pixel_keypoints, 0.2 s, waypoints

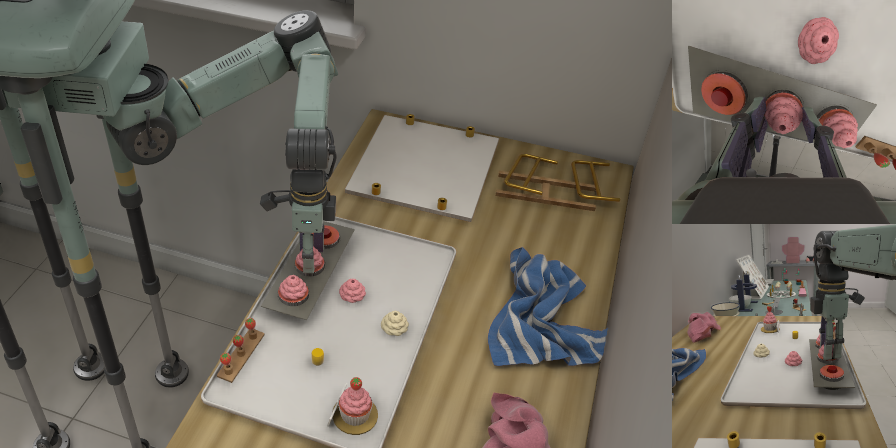R -48 56 1503, -1 73 68, -8 68 -73, 46. Camera 1940, 0 -74 -68

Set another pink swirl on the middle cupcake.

R472472500475526499472560501
